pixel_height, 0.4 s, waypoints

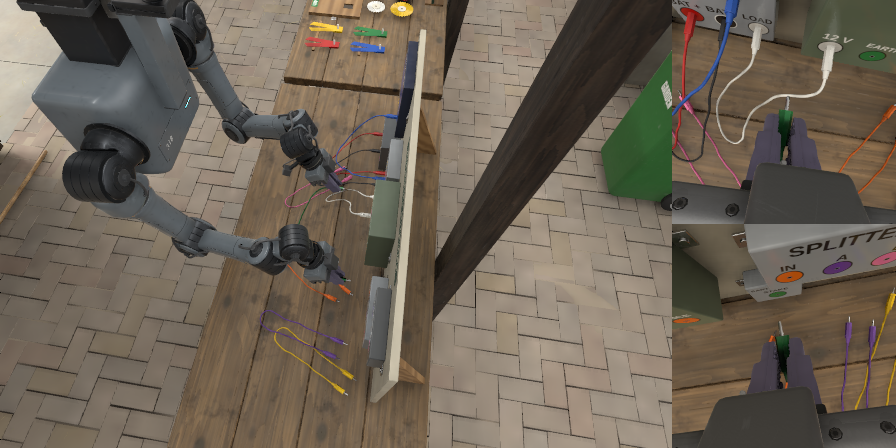R 5 1017 387, 49 87 -8, -15 0 -99, 11. L -2 1017 681, 50 86 -8, -15 0 -99, 12. Base. Camera 1242, 0 88 48, 100 0 0

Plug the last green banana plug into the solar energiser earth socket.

R337276225500500500489 L335184225500500500488 B505470500
